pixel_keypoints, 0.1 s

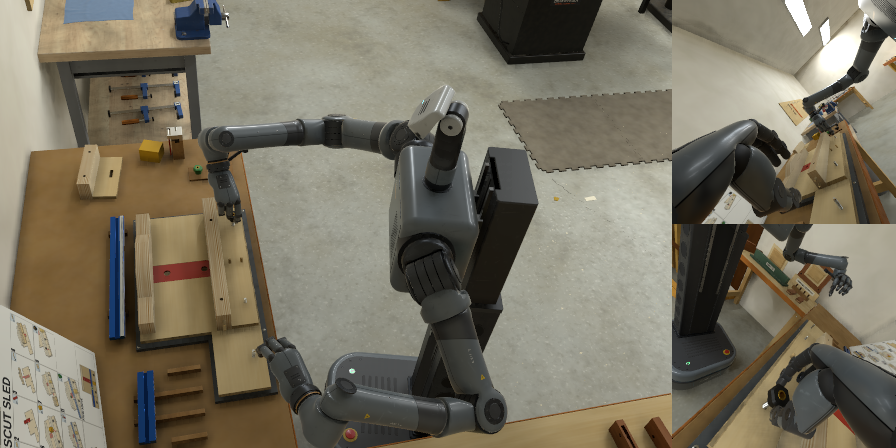R -298 -25 1891, -8 71 70, 36 68 -64, 14, tips 16 25 123, 25 66 124, 6 45 63, -14 43 56. L -122 294 1434, -41 8 91, 35 93 7, 42, tips 16 -18 124, 26 -76 125, 6 -76 125, -15 -75 121. Base. Camera 1454, 8 -69 -72

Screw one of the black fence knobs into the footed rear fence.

R394439502395482499396489504t506527491i498475490m500500500r500500500 L463711500448723500437680500t500499500i500500500r500500500 B500500500
